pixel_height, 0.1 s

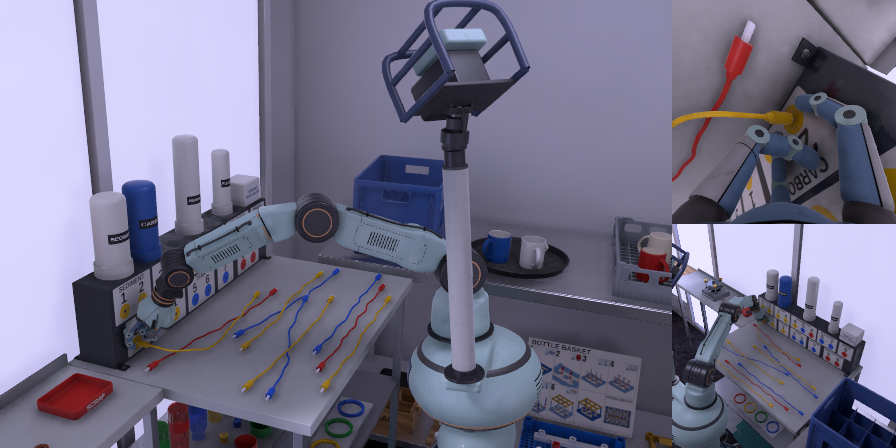R -469 848 1510, -44 88 19, -81 -48 34, 40, tips 0 28 102, 29 6 146, -26 5 142. Base. Camera 889, 1 33 94, 100 -2 0

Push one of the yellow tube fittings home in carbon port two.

R142341040502501506496t500500500i489506496m500499500 B500500500
